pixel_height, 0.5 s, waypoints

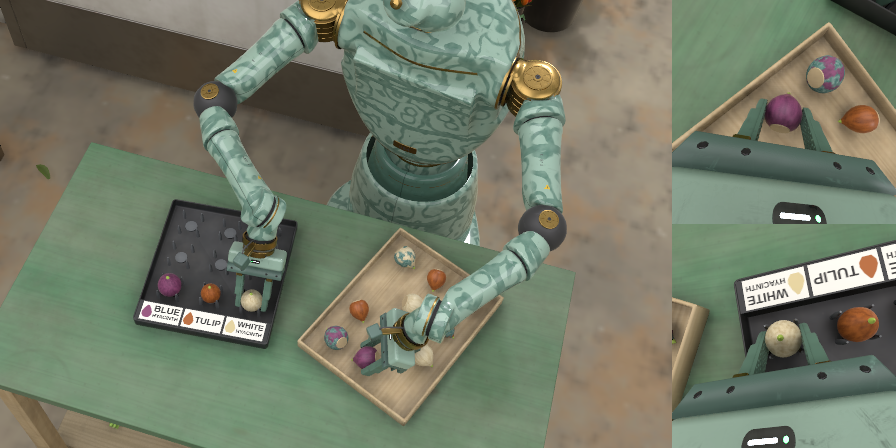R -114 1717 875, -12 83 -54, -98 -3 18, 43. L 123 1708 751, -53 85 -1, -1 1 100, 46. Base. Camera 1739, 3 85 53, 100 -3 0

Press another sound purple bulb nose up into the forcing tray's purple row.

R251300029503500499511 L367350061500499500494 B500500500
